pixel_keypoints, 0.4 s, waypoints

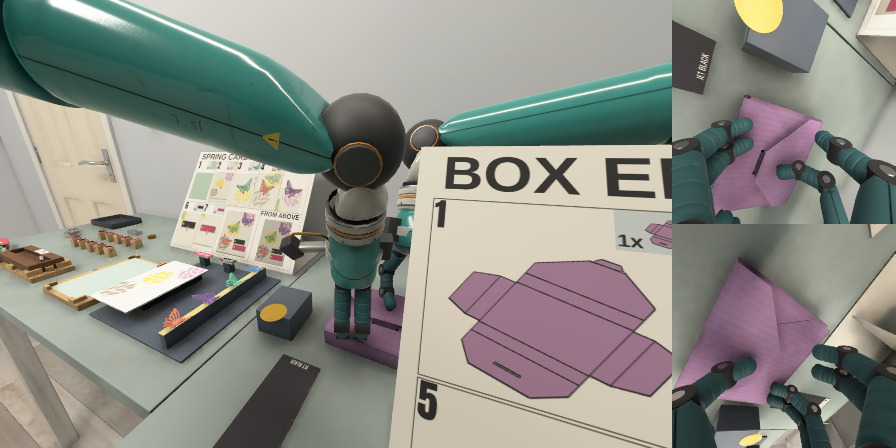R 92 128 306, -15 99 -1, 25 3 -97, 55, tips 0 -37 134, 12 36 135, -12 36 135. L 23 112 335, 2 74 67, 6 -67 74, 65, tips 0 42 141, 12 -41 142, -12 -41 142. Base. Camera 262, 0 -95 -30

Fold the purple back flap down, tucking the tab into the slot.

R577516510551628515582667502t500499500i500500500m500500500 L517536506515576509514660501t500500500i500495501m500495501 B500500500
